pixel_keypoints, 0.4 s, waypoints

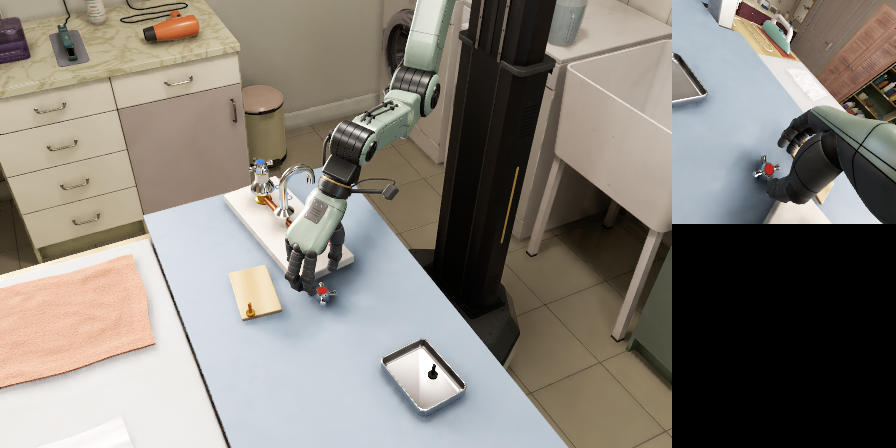R -31 97 1259, 1 75 66, -64 51 -58, 54, tips 19 20 149, 31 93 150, 8 93 150, -13 48 79. Base. Camera 957, 0 -76 -65

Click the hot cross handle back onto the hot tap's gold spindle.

R482518509497570509469604507t500501500i500499500m500499500r500500500 B500500500
